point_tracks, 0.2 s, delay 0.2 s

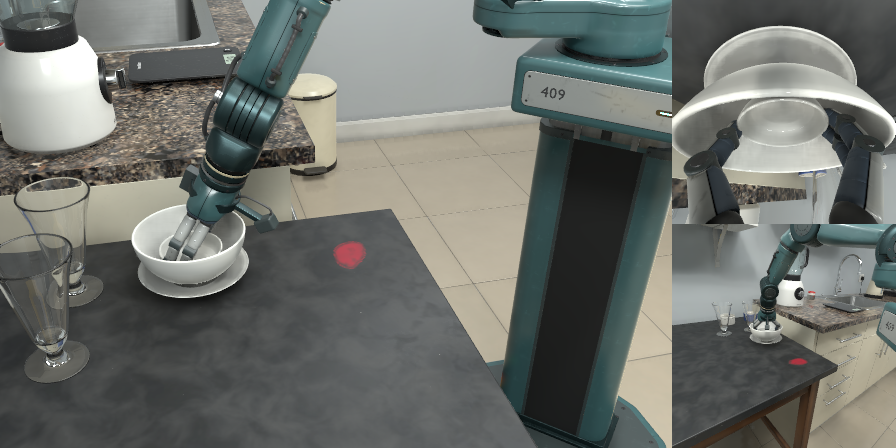R -195 33 953, -41 72 56, -27 50 -83, 76, tips 0 -47 122, 10 43 123, -10 44 123. Camera 565, 0 -86 -51
0: (218.6, 180.4, 0.886)
1: (205.2, 229.3, 0.993)
2: (174.3, 266.7, 0.914)
3: (0.000, -0.047, 0.122)
4: (0.010, 0.043, 0.123)
5: (-0.010, 0.044, 0.123)

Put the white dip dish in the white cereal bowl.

0: (218.5, 180.3, 0.886)
1: (205.7, 228.7, 0.994)
2: (173.5, 267.5, 0.912)
3: (0.000, -0.049, 0.122)
4: (0.010, 0.045, 0.123)
5: (-0.010, 0.046, 0.123)
